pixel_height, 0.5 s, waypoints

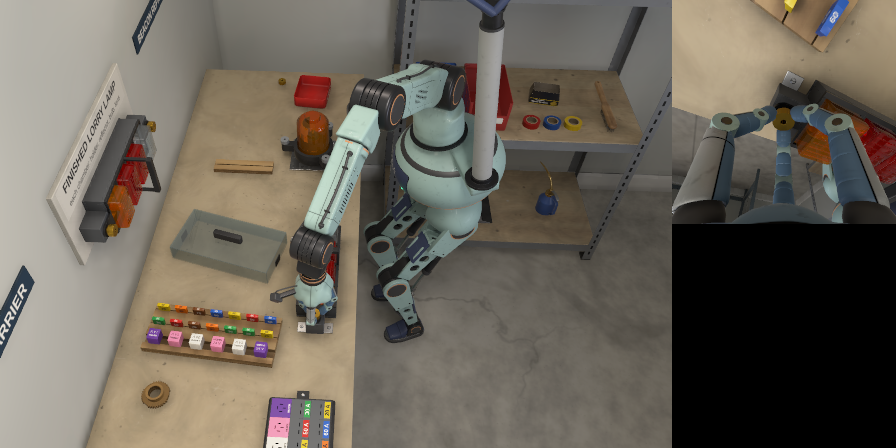R -49 1253 804, 0 100 0, 12 0 99, 20, tips 0 -18 146, 15 9 146, -16 9 147. Base. Camera 1323, 0 76 65, 100 0 0

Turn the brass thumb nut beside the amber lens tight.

R313311073500512500487t500501499i499500499m501500499 B500500500
